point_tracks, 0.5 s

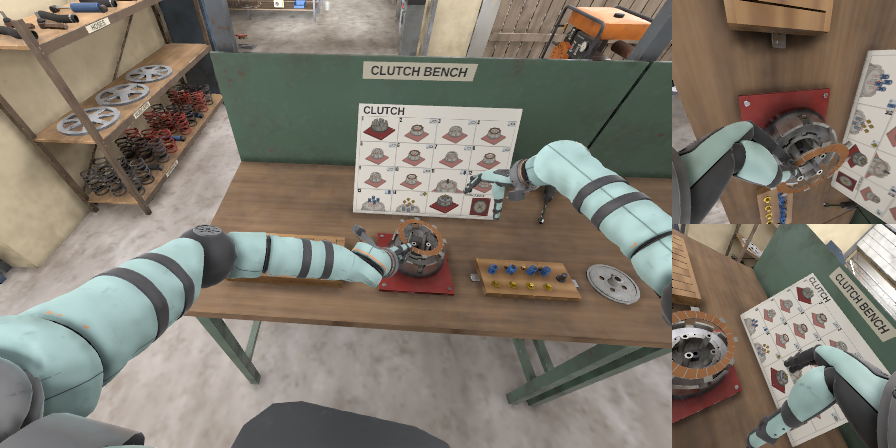R 353 -53 702, 0 67 74, -39 -68 62, 81, tips 13 -10 103, 18 89 104, 4 90 105. L 179 60 721, 75 -45 48, 4 -70 -72, 0, tips 13 -34 104, 14 -45 105, 5 -38 52. Base. Head 11 47. Camera 703, 0 -67 -74
0: (501.6, 160.0, 0.613)
1: (495.7, 215.1, 0.671)
2: (466.5, 188.7, 0.733)
3: (0.013, -0.010, 0.103)
4: (0.018, 0.089, 0.104)
5: (0.004, 0.090, 0.105)
10: (373.9, 272.8, 0.663)
11: (407.9, 244.4, 0.714)
12: (406.2, 249.5, 0.728)
13: (0.013, -0.034, 0.104)
14: (0.014, -0.045, 0.105)
15: (0.005, -0.038, 0.052)
base: (0.000, 0.000, 0.000)
head: (0.189, 0.826)

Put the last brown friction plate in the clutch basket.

3: (0.013, -0.010, 0.104)
4: (0.017, 0.090, 0.104)
5: (0.004, 0.089, 0.105)
10: (373.1, 272.3, 0.664)
11: (407.1, 244.0, 0.714)
12: (405.4, 249.1, 0.729)
13: (0.015, -0.045, 0.100)
14: (0.016, -0.035, 0.101)
head: (0.188, 0.825)
